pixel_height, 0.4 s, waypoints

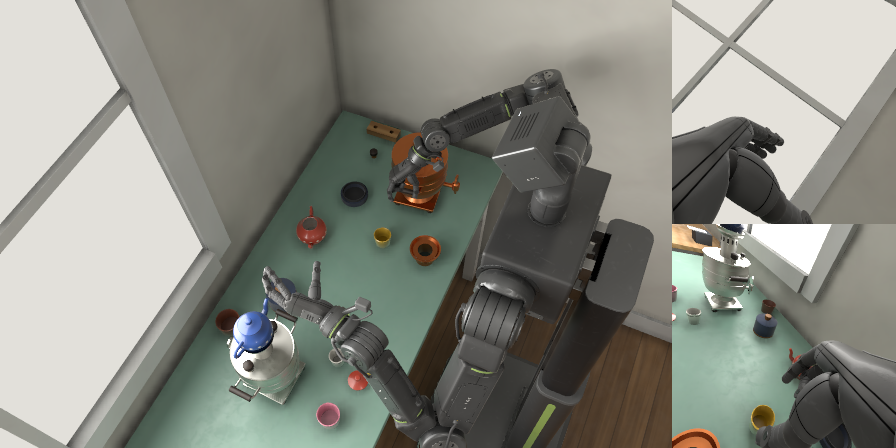R 50 1509 1040, 4 95 -32, -99 0 -11, 34, tips 12 8 104, 13 71 105, 5 37 62, -9 34 56, -18 33 50. L -184 1109 608, -28 -2 96, 92 30 27, 81, tips 13 10 103, 18 -89 104, 3 -90 105, -11 -90 102, -24 -88 86. Base. Camera 1748, -8 84 54, 100 9 0

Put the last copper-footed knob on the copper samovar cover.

R403196241500500500501t500500500i500500500m500500499r500500500l500500500 L292270640 B511492511
